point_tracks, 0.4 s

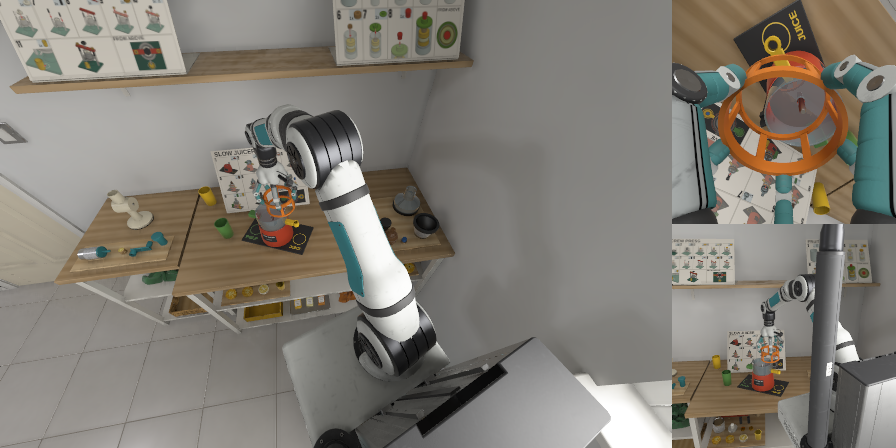R -223 -110 879, 0 62 79, -100 -8 6, 106, tips 0 -62 146, 58 -20 146, 36 49 146, -36 49 146, -58 -20 146. Base. Camera 1647, 0 -62 -78
0: (269.5, 168.8, 0.784)
1: (292.8, 195.2, 0.875)
2: (260.5, 192.9, 0.883)
3: (0.000, -0.062, 0.146)
4: (0.058, -0.020, 0.146)
5: (0.036, 0.049, 0.146)
6: (-0.036, 0.049, 0.146)
7: (-0.058, -0.020, 0.146)
base: (0.000, 0.000, 0.000)

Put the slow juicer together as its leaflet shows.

0: (256.4, 172.8, 0.803)
1: (278.3, 198.7, 0.892)
2: (250.8, 195.6, 0.902)
3: (0.000, -0.047, 0.146)
4: (0.033, -0.011, 0.142)
5: (0.021, 0.028, 0.142)
6: (-0.021, 0.029, 0.144)
7: (-0.033, -0.011, 0.142)
